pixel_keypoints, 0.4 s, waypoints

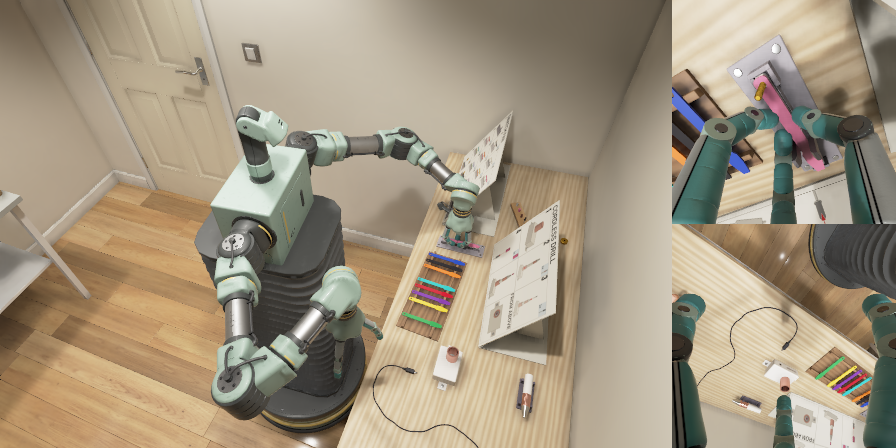R 29 295 1140, 7 68 73, 30 -71 63, 142, tips 0 -82 147, 71 41 147, -71 41 147. L 431 63 1641, 8 68 73, 38 -70 61, 14, tips 0 17 147, 11 -8 146, -13 -8 146. Base. Camera 2101, -8 -68 -73

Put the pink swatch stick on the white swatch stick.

R508637500501720500519635500 L623490500620522498618529502t500499500i500501500m500501500 B500500500
